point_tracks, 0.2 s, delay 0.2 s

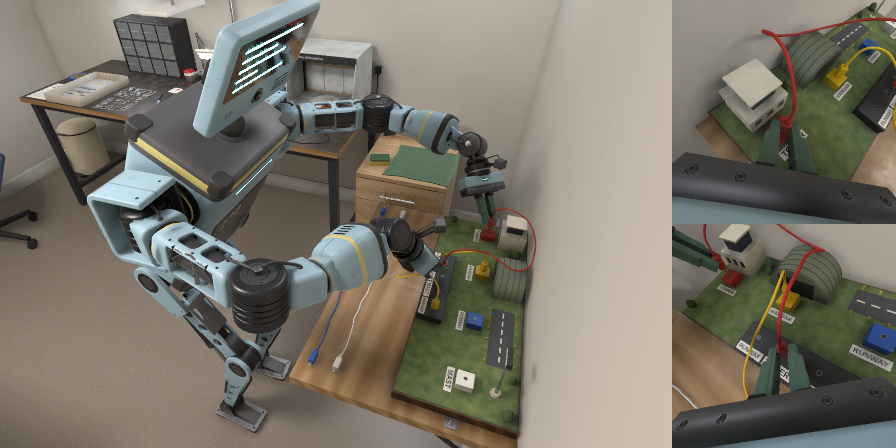R 249 102 1006, 67 39 63, 35 58 -73, 12. L 418 -13 1148, 19 98 -9, -97 17 -17, 12. Base. Camera 792, -2 -78 -62
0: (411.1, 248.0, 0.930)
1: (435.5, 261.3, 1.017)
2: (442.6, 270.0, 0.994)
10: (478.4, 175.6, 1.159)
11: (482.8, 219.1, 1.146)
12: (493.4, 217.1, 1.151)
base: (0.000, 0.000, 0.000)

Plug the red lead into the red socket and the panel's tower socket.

0: (411.5, 253.8, 0.945)
1: (436.9, 268.0, 1.028)
2: (441.3, 273.4, 1.013)
10: (477.4, 182.5, 1.167)
11: (483.9, 225.4, 1.155)
12: (490.5, 224.1, 1.158)
